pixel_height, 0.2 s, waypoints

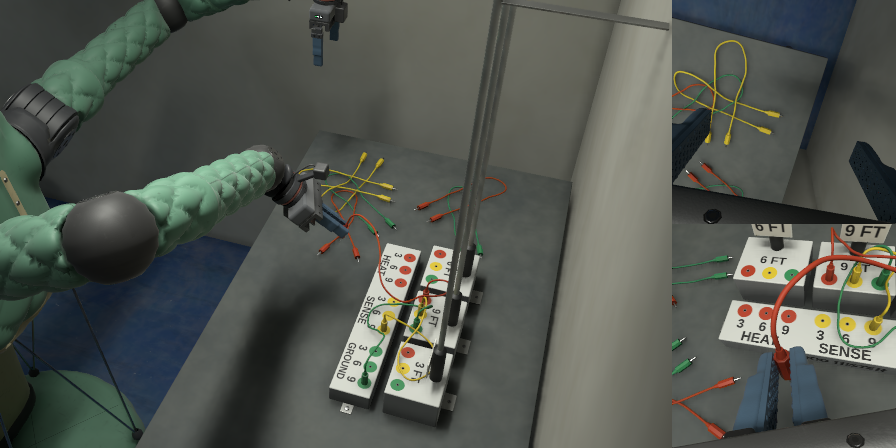R 25 1063 1143, 72 69 -1, 5 -6 -100, 11. L -8 947 1631, 0 100 0, 30 0 95, 110. Base. Camera 1249, 1 68 74, 100 -1 0

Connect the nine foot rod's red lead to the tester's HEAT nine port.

R346239156505501482489 L325047302500500500500 B500500500
